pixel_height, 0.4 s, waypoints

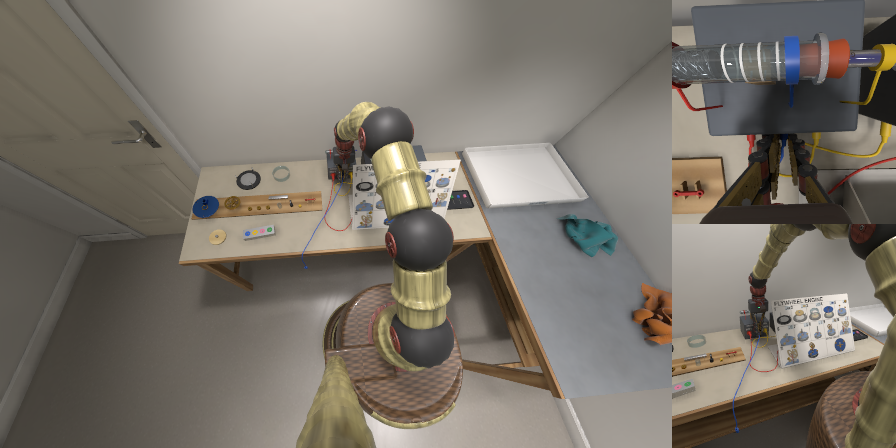R 35 873 699, 0 100 1, 100 0 9, 10. Base. Camera 928, 0 89 45, 100 0 0

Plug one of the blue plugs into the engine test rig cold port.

R342176055500500500490
